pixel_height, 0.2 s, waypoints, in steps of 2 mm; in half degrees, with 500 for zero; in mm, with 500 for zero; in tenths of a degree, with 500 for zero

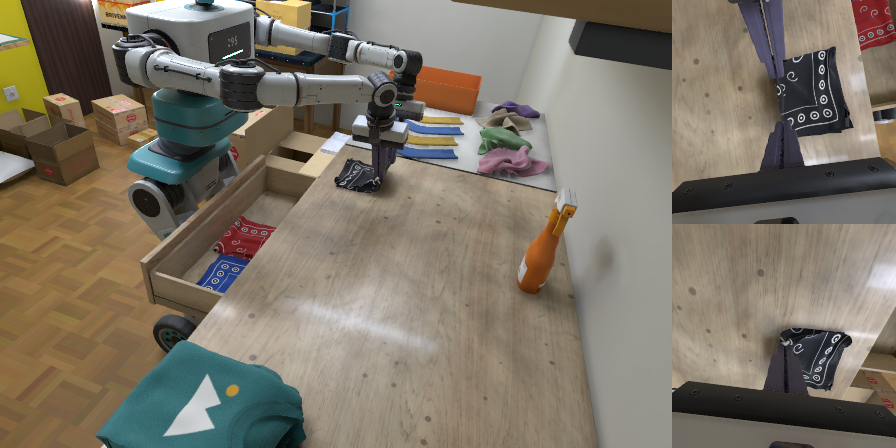R 165 556 1013, 15 96 23, -93 5 37, 3. L 204 553 1112, -5 97 -24, -93 5 37, 3. Base. Camera 1466, 5 58 81, 100 -9 0

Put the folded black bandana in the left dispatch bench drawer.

R377170461499500497497 L388153462498500498497 B500500500
